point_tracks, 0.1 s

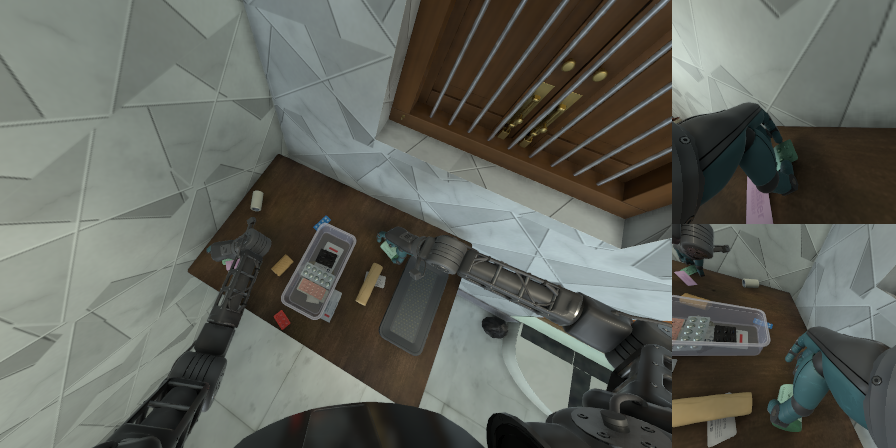R 169 87 741, -16 45 88, -53 -79 31, 45, tips 15 7 119, 15 89 122, 6 43 74, -10 40 66. L -413 98 842, -32 21 92, 93 -11 35, 18, tips 17 -23 107, 17 -69 107, 6 -44 68, -10 -42 60. Base. Head -6 69. Camera 1605, 0 -36 -93
0: (401.1, 234.4, 0.636)
1: (391.9, 257.3, 0.731)
2: (380.1, 241.3, 0.751)
3: (0.015, 0.007, 0.119)
4: (0.015, 0.089, 0.122)
5: (0.006, 0.043, 0.074)
6: (-0.010, 0.040, 0.066)
10: (220.2, 245.4, 0.731)
11: (230.7, 248.4, 0.848)
12: (219.4, 250.0, 0.835)
13: (0.017, -0.023, 0.107)
14: (0.017, -0.069, 0.107)
15: (0.006, -0.044, 0.068)
16: (-0.010, -0.042, 0.060)
base: (0.000, 0.000, 0.000)
head: (-0.101, 1.198)

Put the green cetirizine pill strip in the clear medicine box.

0: (409.5, 227.2, 0.654)
1: (401.5, 252.2, 0.747)
2: (386.2, 233.9, 0.770)
3: (0.014, -0.003, 0.124)
4: (0.015, 0.097, 0.126)
10: (217.7, 243.6, 0.715)
11: (228.6, 246.9, 0.832)
12: (217.5, 248.4, 0.819)
13: (0.017, -0.023, 0.105)
14: (0.017, -0.066, 0.107)
16: (-0.010, -0.041, 0.060)
head: (-0.102, 1.197)
